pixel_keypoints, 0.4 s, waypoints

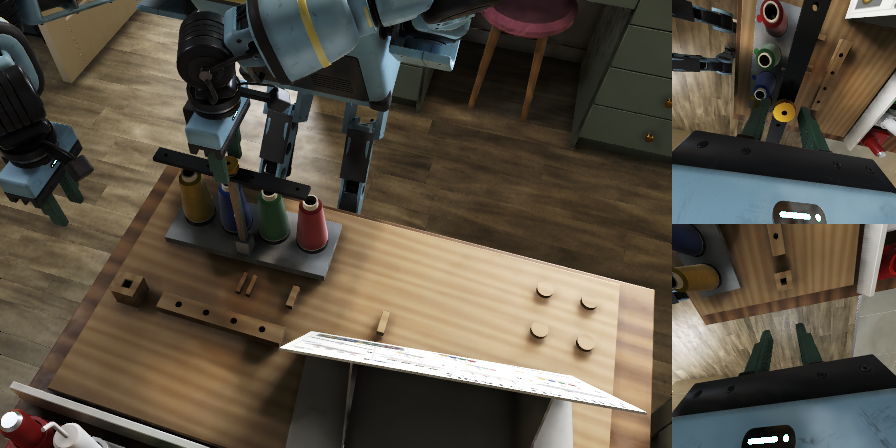R -394 -25 918, 0 58 81, -27 78 -56, 33. L -161 -91 933, -2 58 82, -27 78 -56, 41. Base. Camera 966, 0 -58 -81

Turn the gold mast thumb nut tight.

R200390500241452500222494500 L382321501389416512395401489 B500500500
